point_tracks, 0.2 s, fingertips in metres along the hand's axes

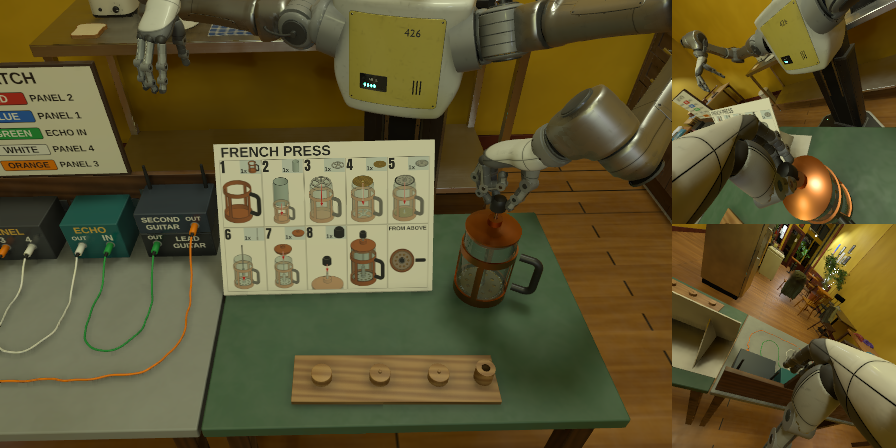R -337 -314 1073, 2 74 67, -30 64 -71, 104, tips 9 -10 133, 25 112 135, 7 113 135, -11 113 131. L 286 -43 893, 3 74 67, 71 46 -54, 18, tips 16 -34 133, 27 -67 134, 7 -70 135, -11 -47 60. Base. Camera 803, -2 -74 -67
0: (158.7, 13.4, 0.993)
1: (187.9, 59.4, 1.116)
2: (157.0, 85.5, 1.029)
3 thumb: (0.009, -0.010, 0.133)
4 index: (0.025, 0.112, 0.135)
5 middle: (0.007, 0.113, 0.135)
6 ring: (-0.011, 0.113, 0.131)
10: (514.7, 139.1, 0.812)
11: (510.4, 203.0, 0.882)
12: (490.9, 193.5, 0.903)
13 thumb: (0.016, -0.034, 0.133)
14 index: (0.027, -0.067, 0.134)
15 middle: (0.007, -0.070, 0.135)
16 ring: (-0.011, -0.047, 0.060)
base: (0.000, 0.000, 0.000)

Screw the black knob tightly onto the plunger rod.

0: (159.0, 13.1, 0.993)
1: (188.1, 59.2, 1.117)
2: (157.3, 85.2, 1.029)
10: (515.4, 139.9, 0.816)
11: (507.1, 201.0, 0.891)
12: (493.7, 197.0, 0.900)
13 thumb: (0.012, -0.068, 0.118)
14 index: (0.024, -0.052, 0.129)
15 middle: (0.006, -0.052, 0.126)
